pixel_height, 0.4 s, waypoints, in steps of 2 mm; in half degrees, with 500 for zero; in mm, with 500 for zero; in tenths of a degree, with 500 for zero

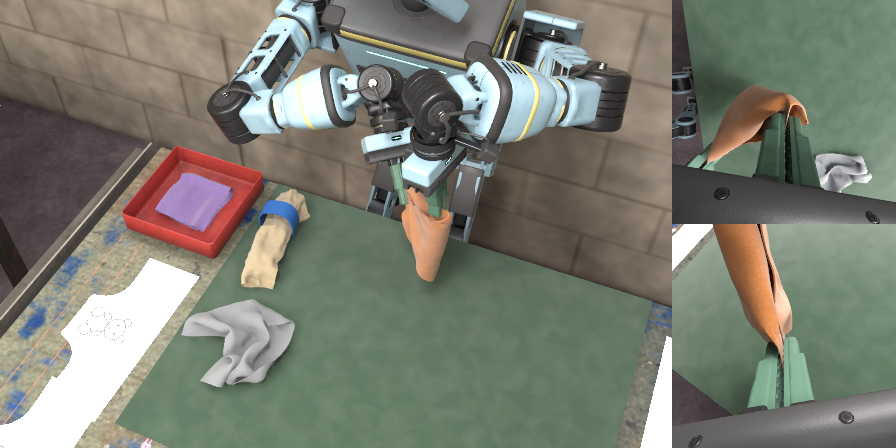R 91 1099 1016, 20 65 -73, -97 1 -26, 3. L 128 984 887, 9 99 -8, -60 -2 -80, 2. Base. Camera 2158, -3 75 66, 100 3 0

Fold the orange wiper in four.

R414189530511497503498 L450208579505483509498 B500500500
